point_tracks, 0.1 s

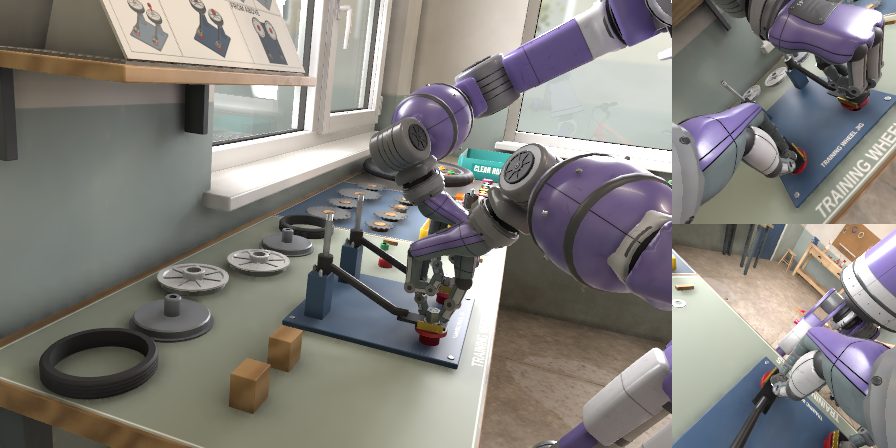R 181 79 860, -10 96 28, 99 11 -5, 5, tips 15 33 125, 15 62 126, 6 43 74, -10 40 66. L 132 113 723, -10 96 27, 82 23 -52, 5, tips 15 -32 125, 16 -61 126, 6 -43 74, -10 -40 66. Base. Camera 349, 10 -96 -27
0: (460.3, 199.5, 0.827)
1: (440.3, 271.5, 0.861)
2: (456.1, 273.3, 0.860)
3: (0.015, 0.033, 0.125)
4: (0.015, 0.062, 0.126)
5: (0.006, 0.043, 0.074)
6: (-0.010, 0.040, 0.066)
10: (447.5, 221.3, 0.691)
11: (442.0, 310.1, 0.717)
12: (424.7, 304.2, 0.730)
13: (0.015, -0.032, 0.125)
14: (0.016, -0.061, 0.126)
15: (0.006, -0.043, 0.074)
16: (-0.010, -0.040, 0.066)
base: (0.000, 0.000, 0.000)

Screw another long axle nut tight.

0: (460.3, 199.7, 0.827)
1: (441.9, 271.8, 0.861)
2: (454.5, 273.3, 0.860)
3: (0.017, 0.050, 0.119)
4: (0.018, 0.046, 0.119)
5: (0.006, 0.043, 0.072)
6: (-0.010, 0.040, 0.064)
10: (447.7, 221.4, 0.690)
11: (440.2, 309.6, 0.718)
12: (426.6, 304.8, 0.728)
13: (0.017, -0.048, 0.119)
14: (0.018, -0.045, 0.120)
15: (0.006, -0.043, 0.072)
16: (-0.010, -0.040, 0.064)
